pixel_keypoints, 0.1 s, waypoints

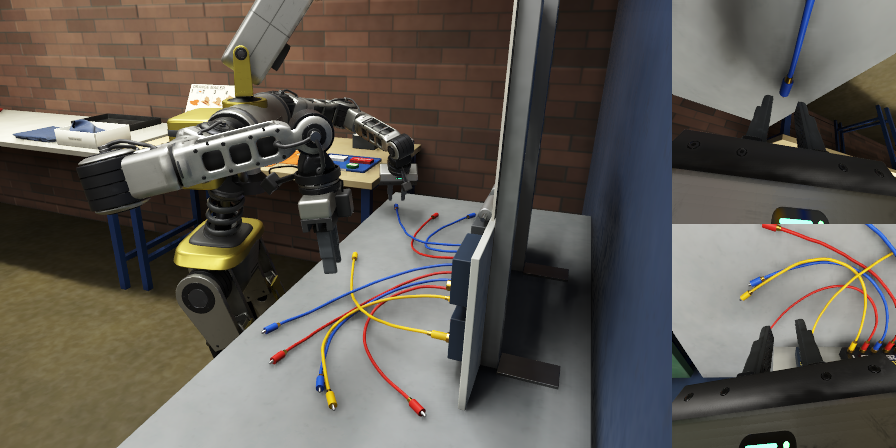R -6 58 834, 15 92 35, 16 -37 91, 29. L 189 -88 1627, 4 62 78, -100 -1 5, 28. Base. Camera 569, -1 -93 -37

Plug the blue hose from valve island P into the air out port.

R483447500492563500497543500 L561425504551465504567465504 B500500500
